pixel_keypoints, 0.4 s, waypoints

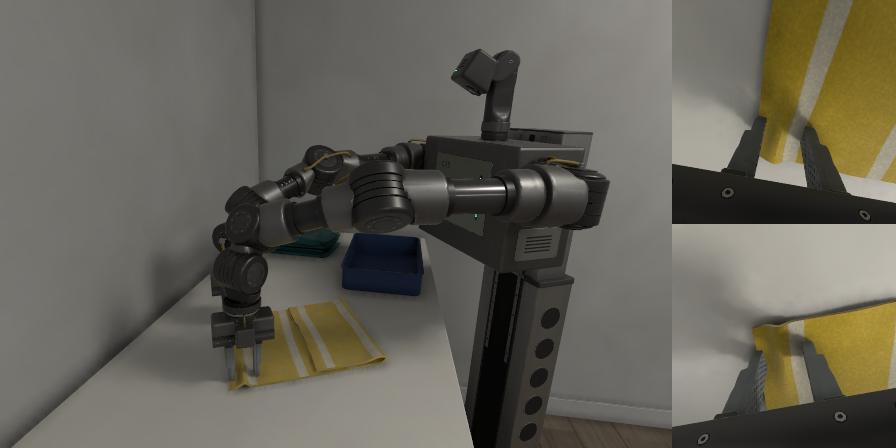R -238 226 967, -3 96 27, 95 -6 32, 36. L -177 283 772, -3 96 27, 95 -6 32, 36. Base. Camera 503, 3 -96 -27

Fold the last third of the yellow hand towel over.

R401570502394640504413637500 L409634503422715501399721506 B500500500
